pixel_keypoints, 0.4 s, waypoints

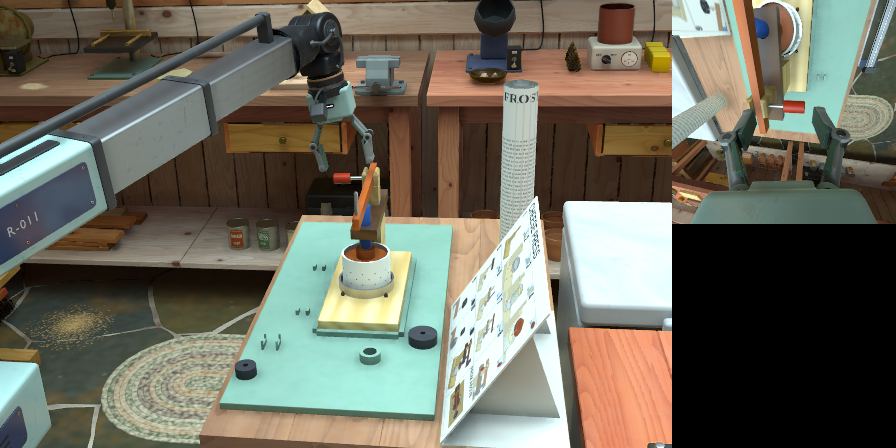R 18 -111 1591, 24 90 37, -96 16 24, 72. Base. Camera 1487, -5 -91 -41

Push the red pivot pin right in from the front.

R493320504 B501500500
